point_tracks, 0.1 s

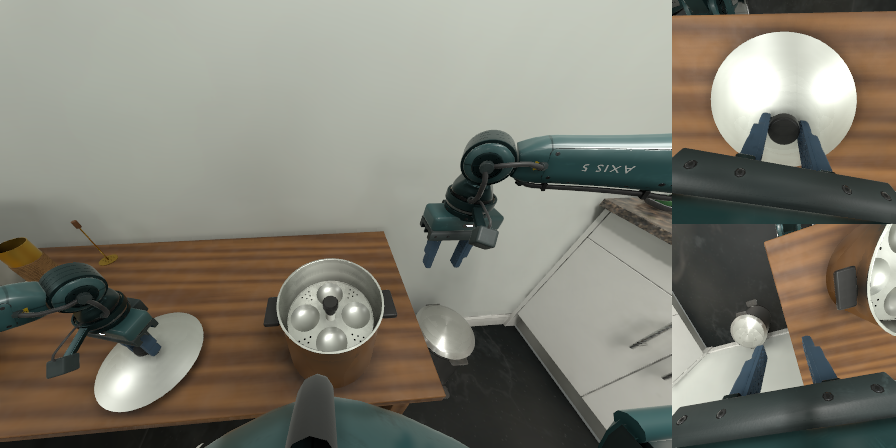R 208 71 440, -1 78 62, -100 1 -3, 46. L -408 262 477, 0 79 62, -99 -11 13, 35. Base. Camera 549, 0 -79 -62
0: (463.4, 208.9, 0.365)
1: (457.5, 258.8, 0.441)
2: (424.6, 259.5, 0.439)
10: (108.6, 316.0, 0.403)
11: (132.4, 343.7, 0.481)
12: (154.8, 348.3, 0.474)
base: (0.000, 0.000, 0.000)

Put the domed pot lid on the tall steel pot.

10: (102.4, 310.2, 0.392)
11: (134.8, 341.0, 0.467)
12: (143.5, 342.8, 0.464)
